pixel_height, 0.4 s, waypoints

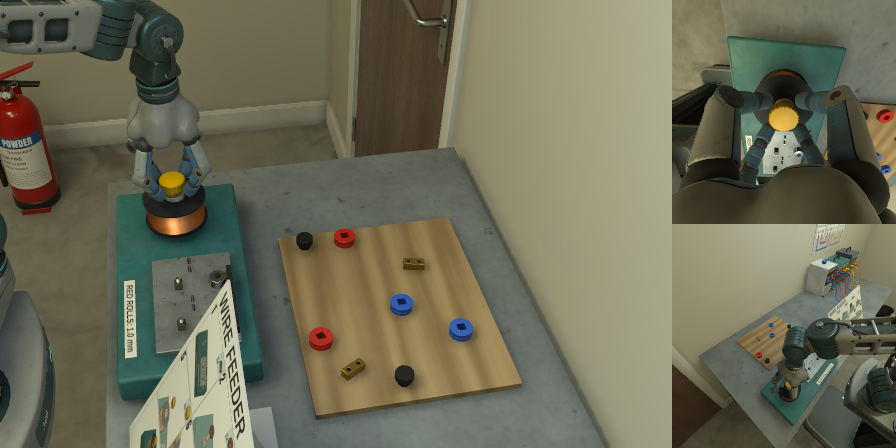R -240 818 999, 0 100 0, 88 0 -48, 46, tips 0 -33 157, 33 0 158, 0 33 158, -33 0 158. Base. Camera 959, 1 67 74, 100 -2 0

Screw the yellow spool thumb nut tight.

R171178141500399500499t500500500i499500500m500500500r500500500 B500500500
